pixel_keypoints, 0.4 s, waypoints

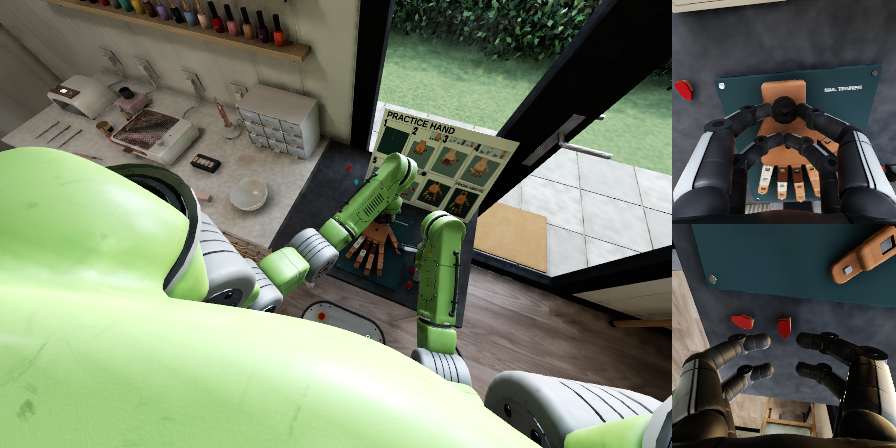R 279 152 736, 11 55 83, 27 -82 50, 25, tips 18 -21 130, 18 20 130, -18 20 131, -18 -20 130. L 160 -25 805, 0 45 90, 88 43 -21, 22, tips 19 19 146, 18 -19 146, -18 -6 142, -18 6 142. Base. Camera 760, 0 -44 -90

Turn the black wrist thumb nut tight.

R592544500583575503584560497i500500500m500500499r500500500 L547456507543493498538475515t500501500i500499500m500499500r500501500 B500500500
